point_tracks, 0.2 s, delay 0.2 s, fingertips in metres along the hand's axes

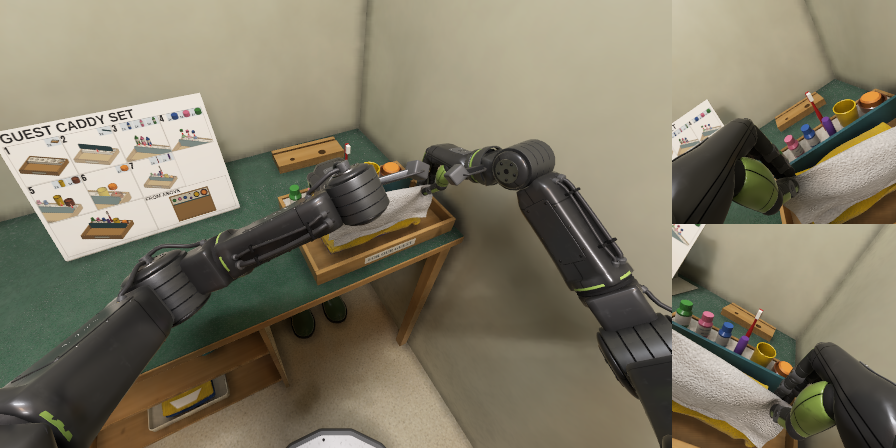R 190 -88 660, -24 46 85, -34 -86 37, 5, tips 13 30 124, 17 51 125, 3 51 127, -12 47 122, -28 49 110. L 10 -51 603, 3 41 91, 35 85 -39, 2, tips 15 -31 124, 17 -47 124, 4 -47 126, -13 -47 122, -28 -49 110. Base. Head 0 48. Camera 600, 0 -67 -75
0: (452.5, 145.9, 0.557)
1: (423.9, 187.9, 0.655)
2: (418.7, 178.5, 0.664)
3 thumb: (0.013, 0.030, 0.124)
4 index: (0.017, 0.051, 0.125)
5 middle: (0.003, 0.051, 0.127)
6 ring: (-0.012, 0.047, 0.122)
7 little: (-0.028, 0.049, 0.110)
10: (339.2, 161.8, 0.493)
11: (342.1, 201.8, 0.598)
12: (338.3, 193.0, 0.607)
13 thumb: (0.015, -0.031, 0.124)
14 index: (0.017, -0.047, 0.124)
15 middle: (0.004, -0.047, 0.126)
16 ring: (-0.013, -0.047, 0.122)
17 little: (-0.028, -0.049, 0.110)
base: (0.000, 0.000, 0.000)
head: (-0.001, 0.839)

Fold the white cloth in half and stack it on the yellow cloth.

0: (449.9, 150.1, 0.567)
1: (422.1, 190.2, 0.665)
2: (418.1, 182.9, 0.673)
3 thumb: (0.017, 0.051, 0.117)
4 index: (0.019, 0.036, 0.119)
5 middle: (0.005, 0.041, 0.123)
6 ring: (-0.012, 0.048, 0.122)
10: (338.3, 166.9, 0.504)
11: (341.4, 205.2, 0.609)
12: (337.9, 197.2, 0.617)
13 thumb: (0.017, -0.051, 0.117)
14 index: (0.019, -0.036, 0.119)
15 middle: (0.005, -0.041, 0.123)
